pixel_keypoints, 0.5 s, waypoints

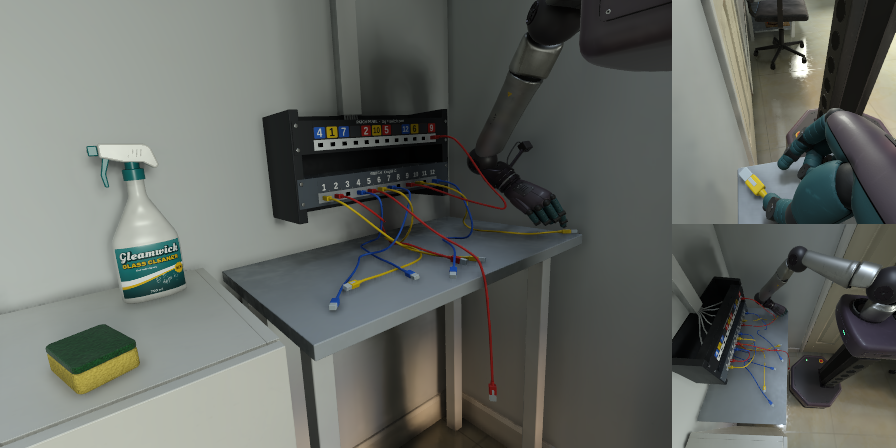R 550 -7 889, 65 72 23, 11 21 -97, 14, tips 15 26 124, 15 68 125, 6 44 74, -9 40 66, -21 39 60. Base. Camera 1031, -8 -98 -20

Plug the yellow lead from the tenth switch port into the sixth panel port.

R702452509720502513733507505t500499500i500502500m500500499l500500500
